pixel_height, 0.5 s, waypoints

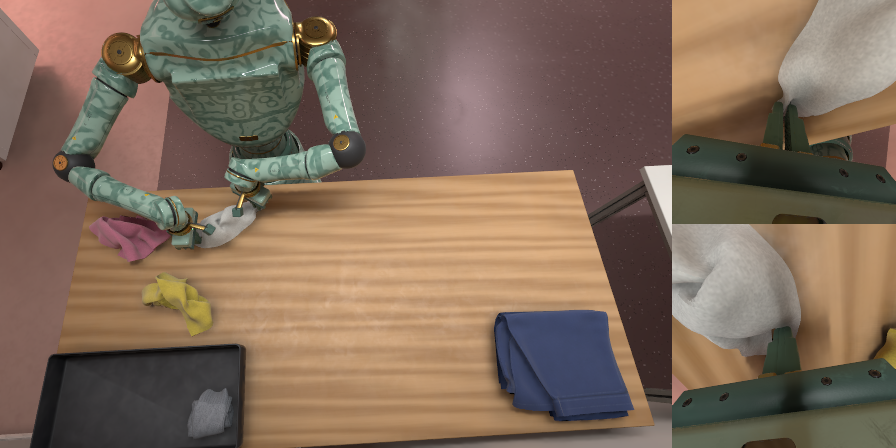R -428 1091 373, 0 100 -1, 2 -1 -100, 0. L -250 1084 486, 0 100 0, -87 0 49, 5. Base. Camera 1108, 0 93 36, 100 0 0

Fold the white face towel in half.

R196244013500500500501 L256204042500500500495 B500500500
